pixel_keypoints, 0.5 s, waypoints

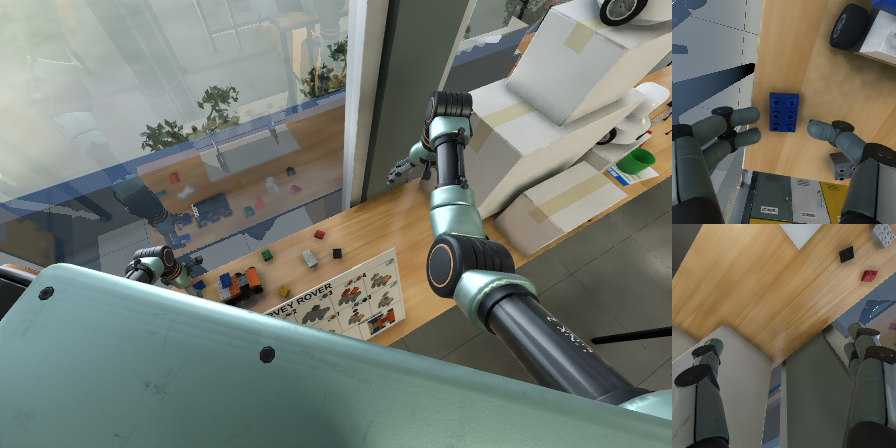R 222 -110 742, 0 49 87, -97 -21 12, 126, tips 0 -75 146, 12 74 147, -12 74 147. L -478 210 919, 0 49 87, 62 68 -38, 44, tips 0 31 130, 12 -30 130, -12 -30 130. Base. Camera 928, 0 -49 -87

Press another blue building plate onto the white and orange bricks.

R593392499606446500553431500 L344575517364601518358584512t500493500i500508500m500508500 B500500500
